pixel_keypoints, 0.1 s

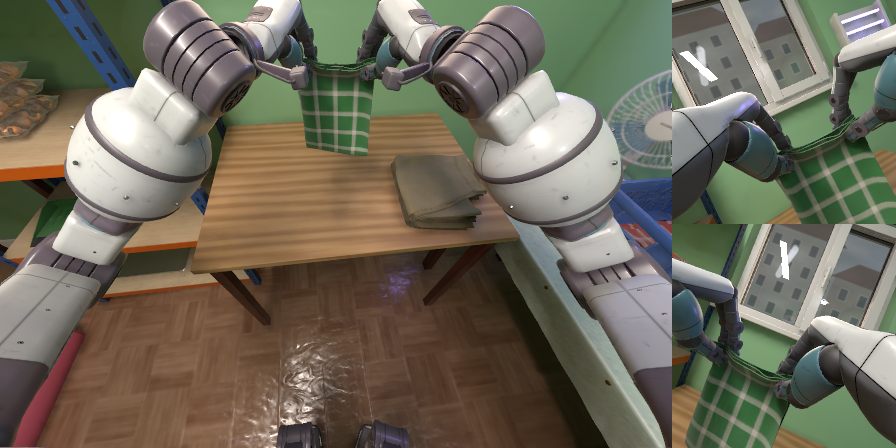R 59 -308 461, -35 -8 93, -12 -98 -13, 0, tips 22 44 153, 29 65 155, 6 64 154. L -58 -310 462, 26 -10 96, -9 99 12, 0, tips 22 -46 154, 31 -65 155, 4 -61 155. Base. Head 0 54. Camera 1381, 0 -58 -81

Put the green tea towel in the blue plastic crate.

R569194500531269500530252500t504537483i500474487m501489494 L438191499469267500470250500t504461482i497524488m503513492 B508490441
